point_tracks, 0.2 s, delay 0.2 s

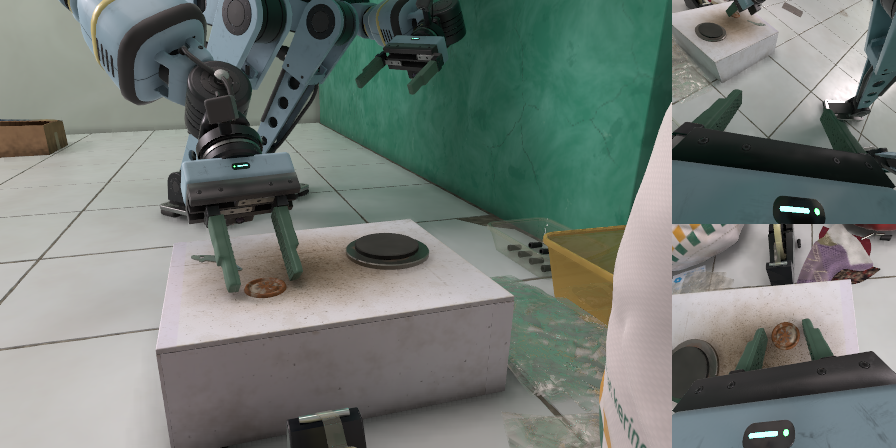R -70 46 466, 31 87 -38, -91 15 -40, 50. L 93 -257 883, -61 69 -39, -72 -27 64, 110. Camera 310, -2 -95 -31
0: (234.1, 167.5, 0.512)
1: (296.4, 264.0, 0.480)
2: (226.2, 277.4, 0.452)
10: (421.2, 45.7, 0.930)
11: (359.1, 79.2, 0.925)
12: (415.3, 85.2, 0.842)

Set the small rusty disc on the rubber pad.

0: (234.2, 169.2, 0.513)
1: (296.5, 265.7, 0.481)
2: (226.4, 279.1, 0.453)
